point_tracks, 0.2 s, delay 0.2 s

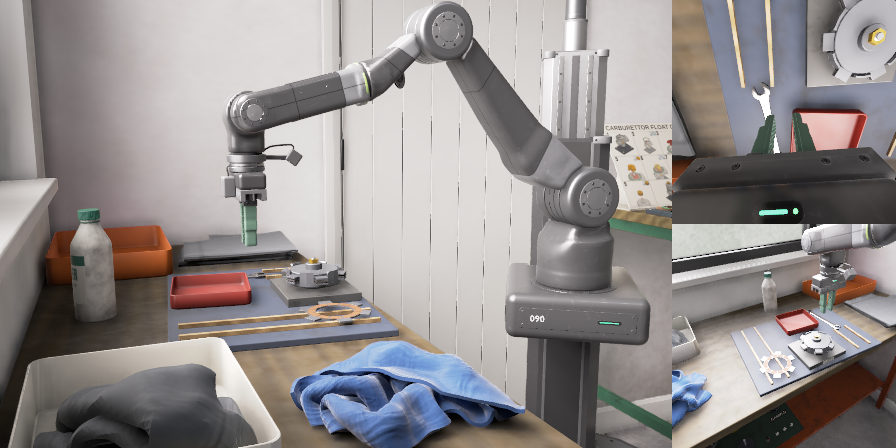R -157 25 1209, 1 99 16, 31 14 -94, 22. Camera 312, -1 -99 -16
0: (246.0, 170.8, 1.190)
1: (246.1, 235.1, 1.229)
2: (250.5, 238.9, 1.189)

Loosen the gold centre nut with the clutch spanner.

0: (229.9, 183.4, 1.215)
1: (229.7, 246.0, 1.253)
2: (235.1, 250.1, 1.215)
